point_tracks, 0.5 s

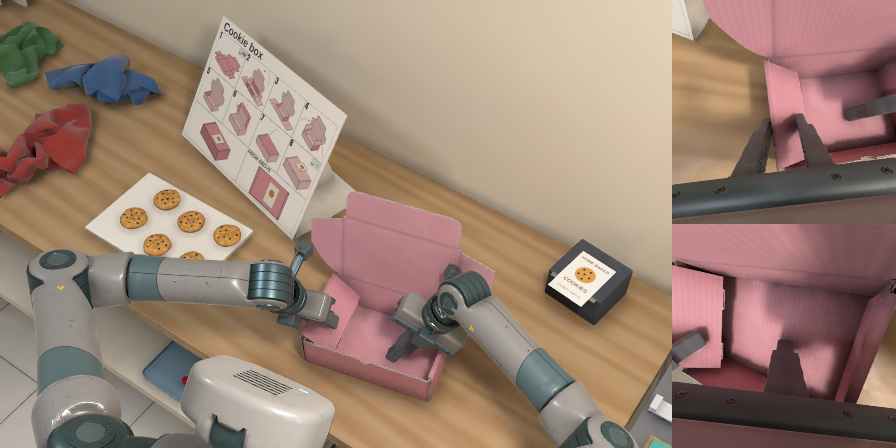R 109 243 1878, -41 47 78, 84 53 12, 0. L -27 177 1871, 32 29 90, 91 18 -38, 38. Base. Camera 1581, -2 -67 -75
0: (423.7, 327.4, 1.785)
1: (388.7, 349.8, 1.877)
2: (397.6, 355.3, 1.879)
10: (298.1, 303.3, 1.763)
11: (334.6, 321.0, 1.860)
12: (306.5, 314.2, 1.882)
base: (0.000, 0.000, 0.000)

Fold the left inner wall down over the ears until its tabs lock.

0: (422.8, 332.9, 1.797)
1: (388.7, 355.6, 1.889)
2: (397.8, 361.1, 1.891)
10: (301.9, 315.1, 1.777)
11: (323.7, 325.8, 1.888)
12: (310.1, 321.4, 1.895)
base: (0.000, 0.000, -0.001)
